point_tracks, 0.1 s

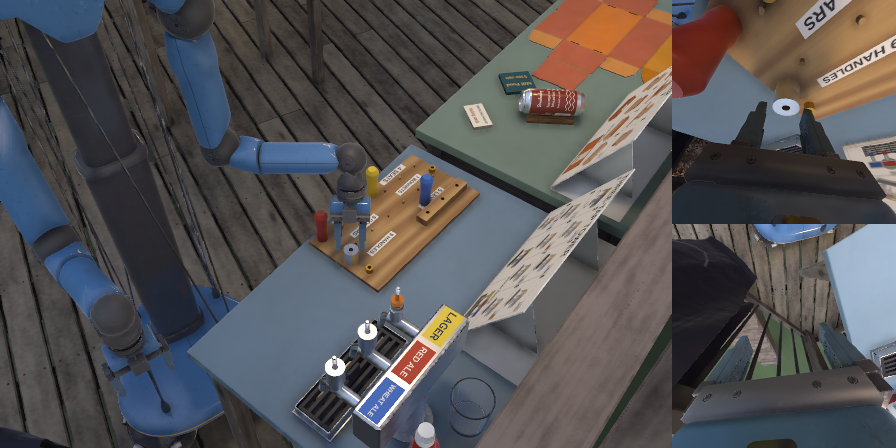R -384 304 1329, 4 65 76, 84 -43 33, 94. L 35 50 1629, 0 90 43, 100 3 -7, 48. Base. Camera 1341, -4 -65 -76
0: (127.9, 343.3, 1.238)
1: (117.2, 388.6, 1.310)
2: (170.3, 359.9, 1.348)
10: (349.6, 198.6, 1.578)
11: (363.0, 243.9, 1.627)
12: (335.6, 243.0, 1.631)
base: (0.000, 0.000, 0.000)

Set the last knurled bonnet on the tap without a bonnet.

0: (128.1, 343.5, 1.238)
1: (117.4, 388.8, 1.310)
2: (170.5, 360.0, 1.348)
10: (350.4, 205.7, 1.596)
11: (363.6, 250.2, 1.645)
12: (336.5, 249.4, 1.649)
